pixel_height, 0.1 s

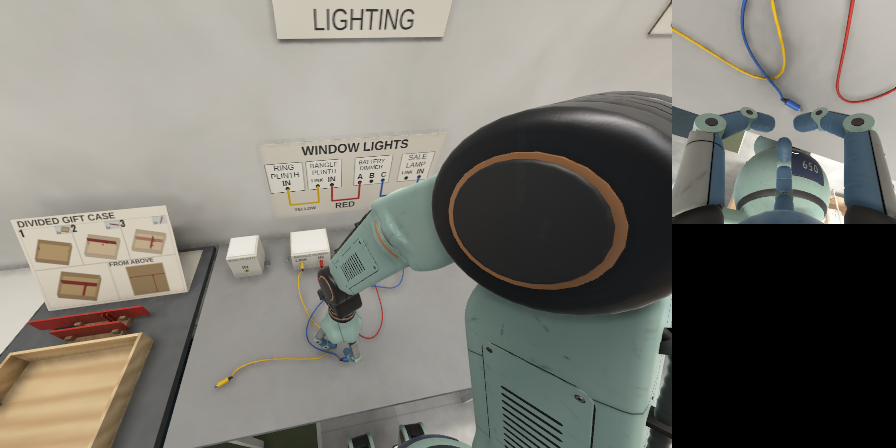R 15 624 212, 1 99 -14, 100 0 6, 24, tips 0 -20 132, 17 10 133, -17 10 133. Base. Head -9 43. Camera 705, 0 68 73, 100 0 0

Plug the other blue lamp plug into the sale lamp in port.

R340347073500501500501t500500500i500500500m500500500 B500500500 E500500
